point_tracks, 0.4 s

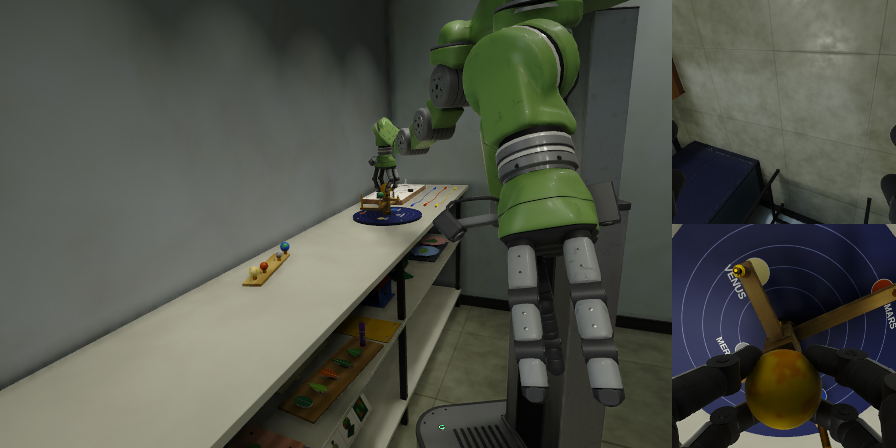R 217 -153 1747, 7 97 25, -64 -15 75, 23, tips 19 -20 145, 18 20 145, -18 18 145, -18 -19 145. L 176 106 298, 5 96 -26, 53 20 83, 126, tips 18 74 147, 18 -74 147, -18 -74 147, -18 74 147. Base. Camera 437, -7 -96 -25
0: (384.0, 159.9, 1.717)
1: (388.8, 188.1, 1.731)
2: (381.4, 187.3, 1.764)
3: (0.019, -0.020, 0.145)
4: (0.018, 0.020, 0.145)
5: (-0.018, 0.018, 0.145)
6: (-0.018, -0.019, 0.145)
10: (543.5, 211.6, 0.329)
11: (576.2, 359.1, 0.358)
12: (567.5, 379.3, 0.238)
13: (0.018, 0.074, 0.147)
14: (0.018, -0.074, 0.147)
15: (-0.018, -0.074, 0.147)
16: (-0.018, 0.074, 0.147)
base: (0.000, 0.000, 0.000)

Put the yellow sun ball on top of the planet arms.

0: (384.1, 160.1, 1.717)
1: (385.1, 188.6, 1.734)
2: (385.4, 187.4, 1.761)
3: (0.018, -0.009, 0.141)
4: (0.020, 0.002, 0.137)
5: (-0.016, 0.004, 0.140)
6: (-0.016, -0.003, 0.138)
10: (543.6, 211.5, 0.329)
11: (576.3, 359.0, 0.358)
12: (567.7, 379.3, 0.238)
